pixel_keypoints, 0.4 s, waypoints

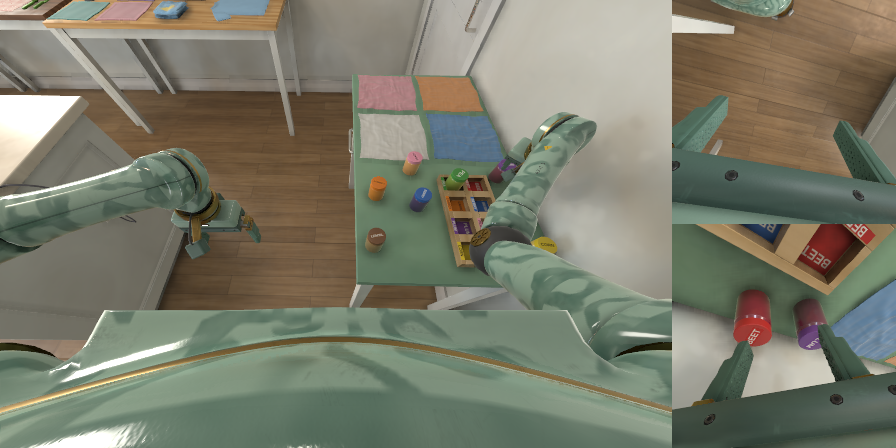R 528 -146 647, 34 15 93, -68 -64 35, 68. L -242 31 516, 0 47 88, -100 0 -1, 110. Base. Head 0 62. Camera 1434, 0 -47 -88

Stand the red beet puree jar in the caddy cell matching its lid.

R715412530708449525679423524 L368478501366519502423518500 B500500500
